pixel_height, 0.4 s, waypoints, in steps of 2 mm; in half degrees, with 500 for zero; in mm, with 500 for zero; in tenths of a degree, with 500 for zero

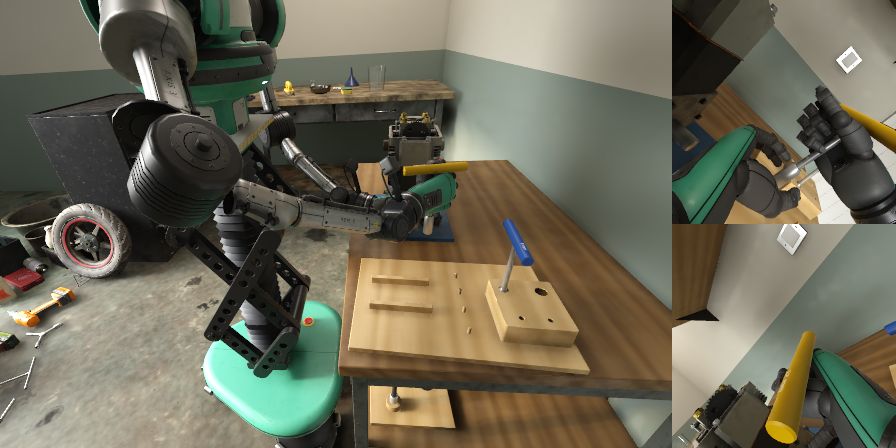R 191 263 655, 11 0 99, 99 -14 -11, 0, tips 34 68 101, 20 42 63, 5 40 64, -10 39 59, -14 27 53. L 174 356 591, 43 7 -90, -90 5 -43, 37, tips 15 -21 125, 22 -72 126, 3 -73 125, -9 -41 57, -21 -41 52. Base. Camera 1242, -3 51 86, 100 6 0

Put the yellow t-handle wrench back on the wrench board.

R430168489500500500500t497504498i501499501m500501499r500499500l502501500 L425220443500500500464t500487500i500514500m500514500r500500500l501501500
